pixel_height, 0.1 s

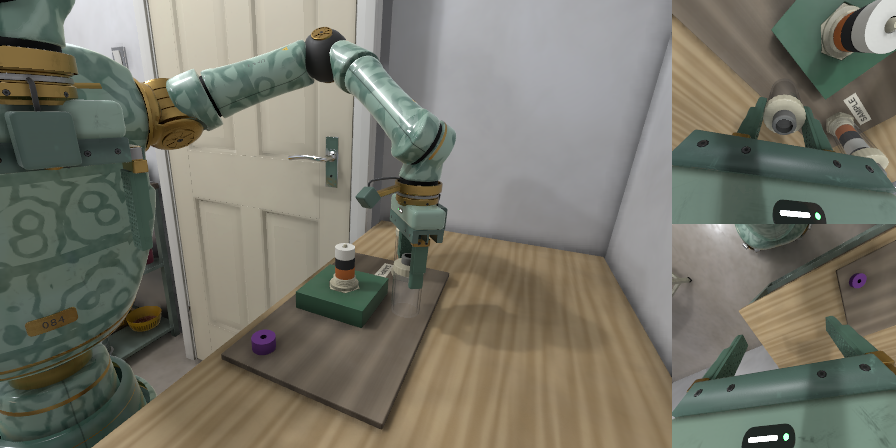R -222 118 259, 0 100 0, 64 0 77, 110. L 125 253 505, -1 100 -1, -13 0 99, 47. Base. Camera 339, 1 32 95, 100 -2 0

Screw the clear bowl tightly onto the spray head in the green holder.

R062253221500500500500 L407249124500484500491 B500500500
